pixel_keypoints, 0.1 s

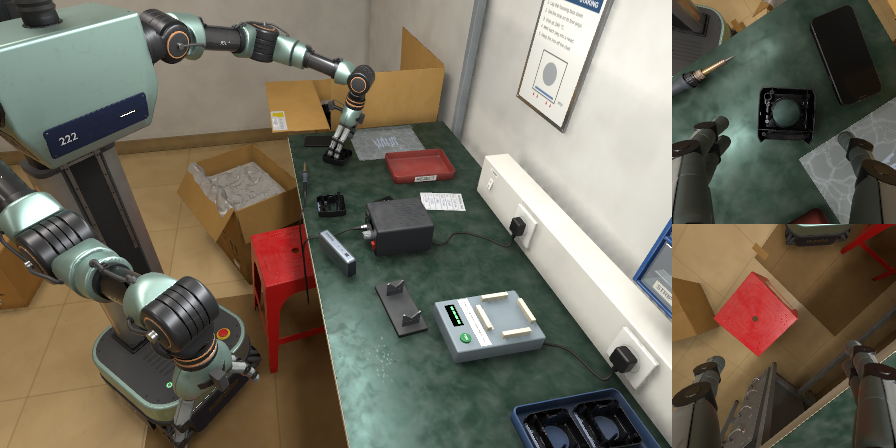R -190 291 679, 1 77 64, 57 -53 63, 126, tips 0 -75 146, 12 74 147, -12 74 147. L 23 -268 1424, -23 67 71, 44 -58 69, 120, tips 0 69 146, 12 -68 147, -12 -68 147. Camera 773, -1 -77 -64

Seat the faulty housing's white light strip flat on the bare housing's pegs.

R365708500344829500413719500 L515338505513371502497397508t500497500i500504500m500504500
